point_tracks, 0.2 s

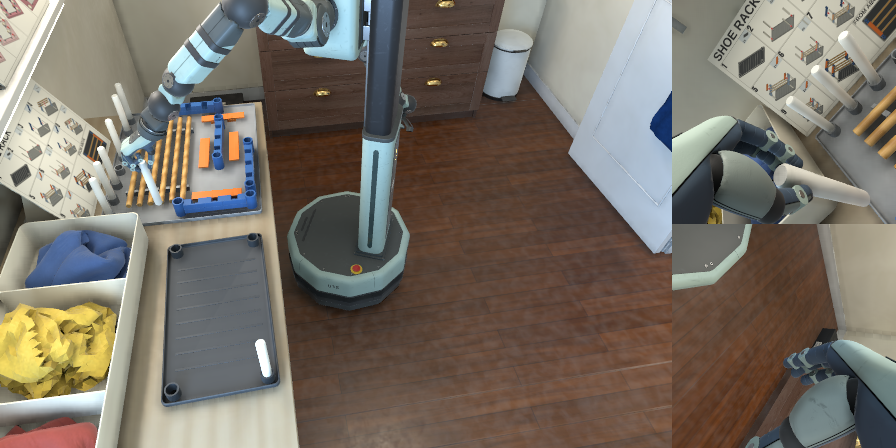R 234 -405 2125, 28 22 93, -96 8 27, 81, tips 13 -10 103, 18 89 104, 3 90 105, -11 90 102. L -484 -146 1256, 1 67 74, 99 -12 11, 13, tips 13 -25 104, 20 -50 105, 5 -51 105, -9 -36 47. Base. Camera 1854, 0 -67 -74
0: (384.7, 115.7, 2.013)
1: (401.8, 126.1, 2.112)
2: (378.3, 129.2, 2.138)
3: (0.013, -0.010, 0.103)
4: (0.018, 0.089, 0.104)
5: (0.003, 0.090, 0.105)
6: (-0.011, 0.090, 0.102)
10: (127.4, 125.8, 1.167)
11: (149.1, 164.2, 1.258)
12: (135.5, 165.7, 1.254)
13: (0.013, -0.025, 0.104)
14: (0.020, -0.050, 0.105)
15: (0.005, -0.051, 0.105)
16: (-0.009, -0.036, 0.047)
base: (0.000, 0.000, 0.000)

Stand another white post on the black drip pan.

0: (384.6, 115.7, 2.012)
1: (401.7, 126.0, 2.111)
2: (378.2, 129.2, 2.138)
10: (134.3, 143.2, 1.141)
11: (153.0, 181.5, 1.230)
12: (144.7, 182.4, 1.228)
13: (0.014, -0.034, 0.102)
14: (0.019, -0.046, 0.104)
15: (0.005, -0.046, 0.103)
